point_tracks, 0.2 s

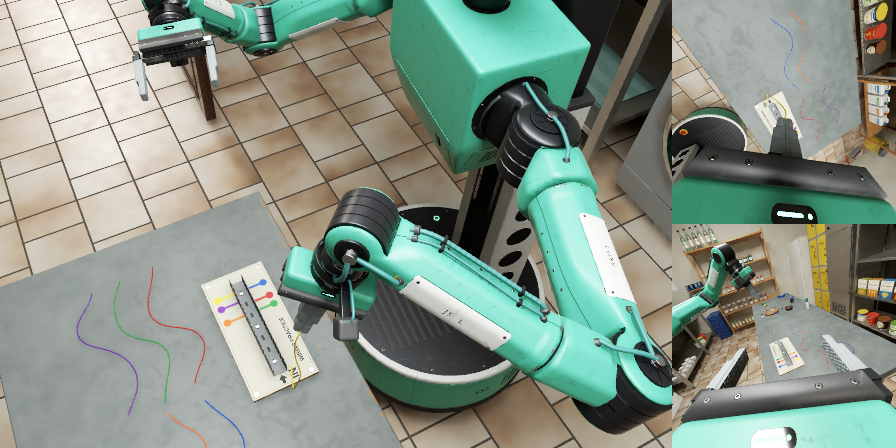R -266 -235 1168, 21 88 -43, -98 21 -5, 110. L -43 130 914, -34 60 73, -93 -31 -19, 0. Camera 1892, 1 -60 -80
0: (170.5, 30.5, 1.220)
1: (216.0, 76.7, 1.172)
2: (140.1, 91.8, 1.165)
10: (333.8, 271.5, 0.827)
11: (295.6, 318.7, 0.912)
12: (309.8, 323.0, 0.915)

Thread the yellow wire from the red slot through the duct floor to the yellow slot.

0: (170.6, 30.5, 1.220)
1: (216.0, 76.8, 1.172)
2: (140.2, 91.8, 1.165)
10: (349.6, 300.7, 0.810)
11: (308.9, 345.6, 0.895)
12: (323.4, 347.7, 0.901)
